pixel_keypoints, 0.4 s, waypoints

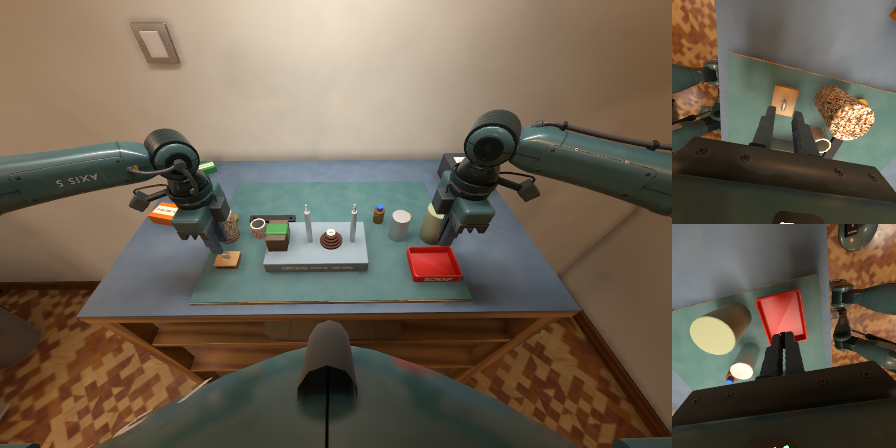R 215 27 501, 0 70 72, 1 72 -70, 6. L -246 39 535, 1 69 72, -1 -72 69, 24. Base. Head -1 46. Camera 495, 0 -69 -72

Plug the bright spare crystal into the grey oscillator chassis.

R621477574599535557602545567 L363470522388520518382545519
